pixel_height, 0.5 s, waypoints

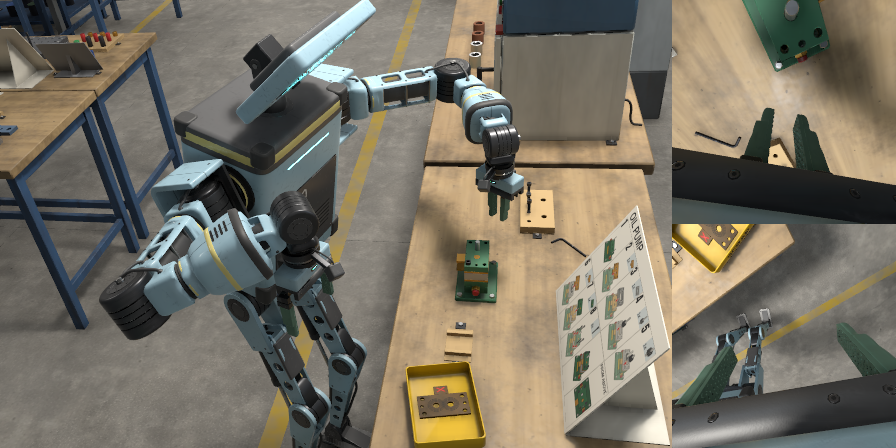R -148 875 944, 0 100 0, -52 0 -85, 110. L 289 1051 1421, 0 100 1, -65 0 76, 23. Base. Camera 1196, -7 59 81, 99 11 0

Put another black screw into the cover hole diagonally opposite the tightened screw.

R310307321 L516198123500394500500
